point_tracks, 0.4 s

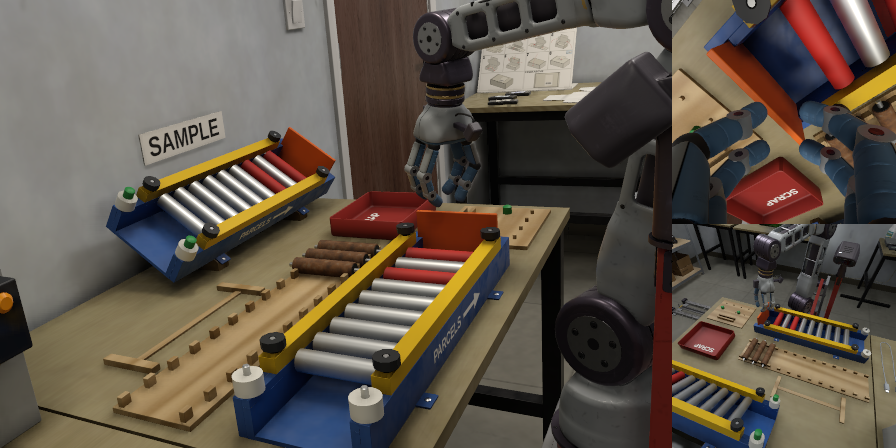R 175 -53 1106, 4 91 41, -90 21 -38, 26, tips 19 -21 147, 18 21 147, -18 21 146, -18 -21 147. Camera 434, -10 -95 -30
0: (443.4, 119.9, 1.056)
1: (453.0, 188.3, 1.114)
2: (429.5, 193.5, 1.097)
3: (0.019, -0.021, 0.147)
4: (0.018, 0.021, 0.147)
5: (-0.018, 0.021, 0.146)
6: (-0.018, -0.021, 0.147)

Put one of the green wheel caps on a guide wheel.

0: (466.9, 118.7, 1.144)
1: (479.4, 182.7, 1.195)
2: (454.8, 186.2, 1.190)
6: (-0.018, -0.021, 0.146)
